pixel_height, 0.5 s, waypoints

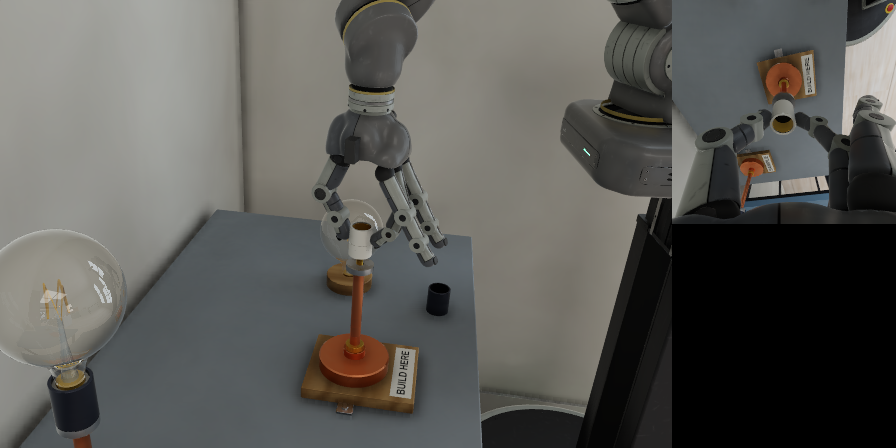R 52 396 800, 0 100 0, 91 1 -41, 27, tips 0 -28 176, 30 104 173, 0 23 177, -30 106 172. Base. Camera 656, 2 44 90, 100 -4 0

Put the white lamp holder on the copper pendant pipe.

R361231257500500499485t500513496i500505497m500481494r500502499 B500500500
